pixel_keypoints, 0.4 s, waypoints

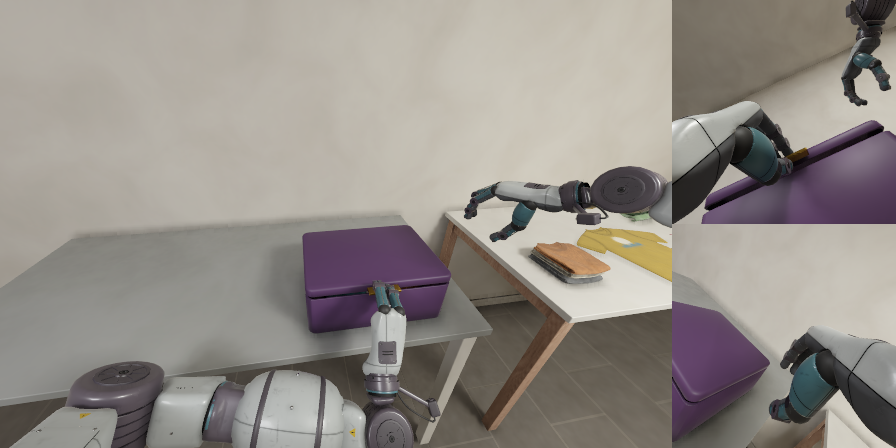R 388 0 635, -23 62 75, -52 -73 44, 60, tips 21 18 153, 30 98 155, 6 98 155. L 112 165 577, 3 -44 90, 1 90 44, 0, tips 22 -47 152, 31 -67 154, 6 -68 154. Base. Head -8 30. Camera 1382, 0 -87 -50

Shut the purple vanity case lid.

R682449502659517499633481505t500500500i500500500m500500500 L554667512546606508545601513t502478491i498517492m500508496 B500500500 E499500
